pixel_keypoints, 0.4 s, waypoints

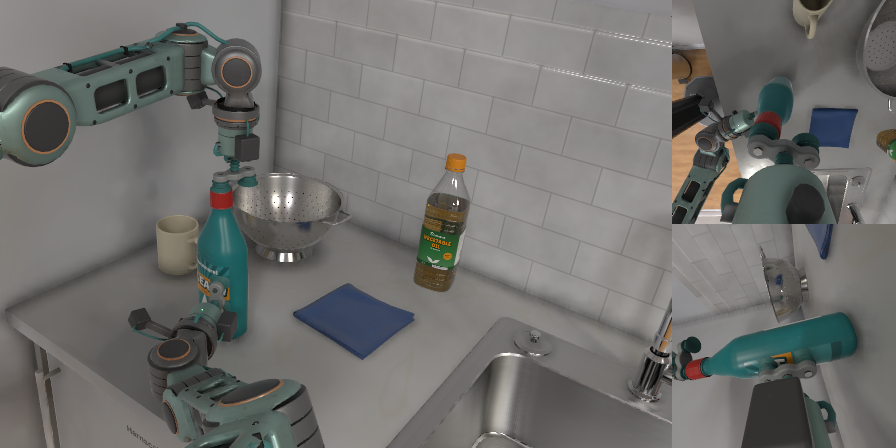R -187 114 1022, 16 -45 88, -6 89 46, 0. L -160 -56 991, -9 90 44, 80 -20 57, 0. Camera 1592, 9 -89 -45

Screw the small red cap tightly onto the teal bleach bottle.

R361668502386594502387610502 L400347507406454508394457509
